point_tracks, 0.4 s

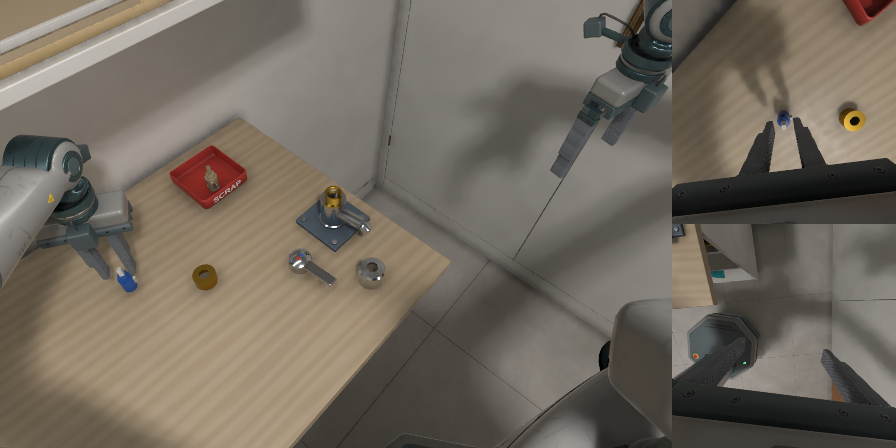R 431 -124 803, -2 59 81, 82 -45 35, 128. L -378 75 806, -2 59 81, 96 -21 17, 32. Base. Camera 771, 2 -59 -81
0: (621.1, 94.4, 0.706)
1: (557.2, 168.7, 0.777)
2: (611.7, 134.6, 0.828)
10: (87.9, 226.1, 0.709)
11: (132.2, 263.1, 0.810)
12: (100.7, 270.1, 0.801)
base: (0.000, 0.000, 0.000)

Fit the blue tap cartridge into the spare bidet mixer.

10: (90.4, 229.3, 0.716)
11: (134.0, 265.6, 0.818)
12: (102.8, 272.4, 0.809)
